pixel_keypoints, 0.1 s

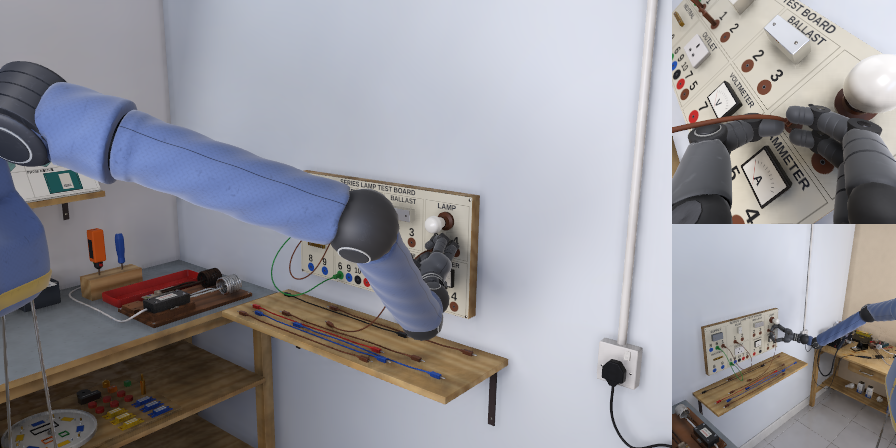R 243 69 1808, 10 -38 92, 66 -66 -35, 3, tips 0 -11 156, 15 12 158, -15 18 158. Base. Camera 1577, -1 -97 -24

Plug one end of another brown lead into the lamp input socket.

R595566504592539503596533505t500502501i500501501m500500501 B500500500
